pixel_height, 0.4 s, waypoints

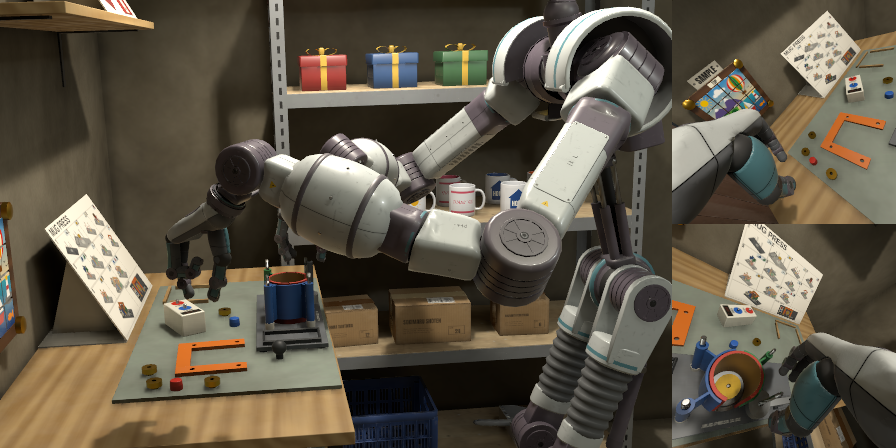R -87 467 1815, 8 99 8, -89 3 46, 62, tips 21 17 153, 34 100 155, 9 99 155. L -248 405 1343, 0 100 0, 93 0 -36, 14, tips 21 -34 153, 23 -83 155, 9 -54 92. Base. Camera 623, -1 22 98, 100 3 0

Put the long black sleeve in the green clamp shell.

R303248165500500500501t500499500i500499500m500500500 L199288218500500500499t500500500i500500500m500500500 B500500500
